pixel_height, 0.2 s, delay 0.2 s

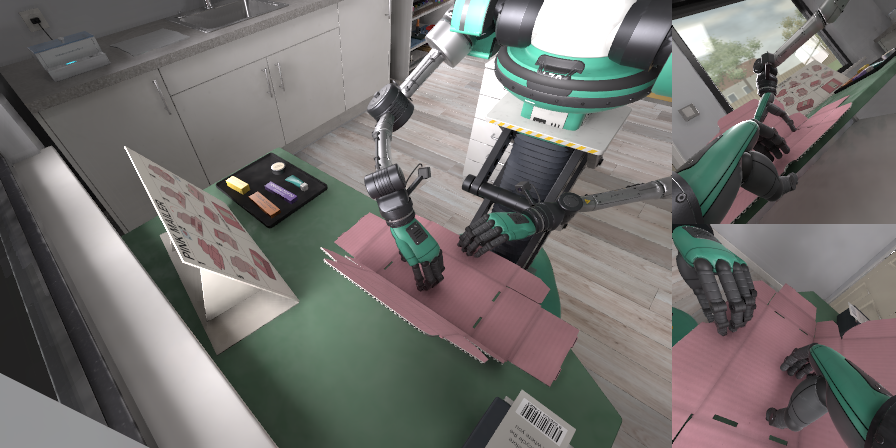R 125 623 465, -5 100 7, 65 9 -75, 59, tips 15 10 125, 21 83 125, 4 83 125, -12 85 122, -28 87 109. L 256 638 529, -68 71 -17, 69 70 19, 30, tips 15 -24 124, 21 -70 125, 4 -70 125, -12 -70 121, -28 -71 110. Base. Camera 643, -6 71 70, 100 9 0

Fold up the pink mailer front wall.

R416268012502500501505t500500500i500505501m499504501r500500500l500500500 L478250014504474485499t500500500i500500500l500500500 B500500500
